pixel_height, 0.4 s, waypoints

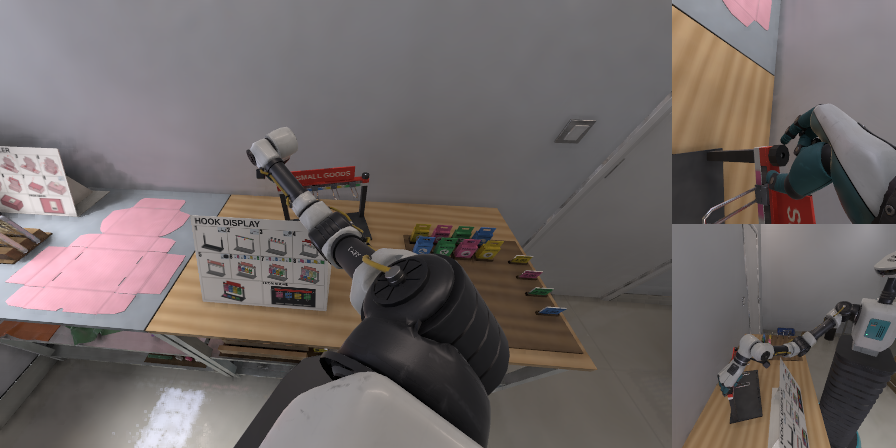R -210 488 684, 19 95 26, -86 3 51, 25, tips 15 19 124, 16 74 125, 6 44 74, -9 40 65, -21 38 59. Base. Head -56 46. Camera 733, 0 72 69, 100 0 0

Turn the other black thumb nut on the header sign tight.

R278181246504528493499t500499500i500501500m500500500r499501501l500500500 B500500500 E500500
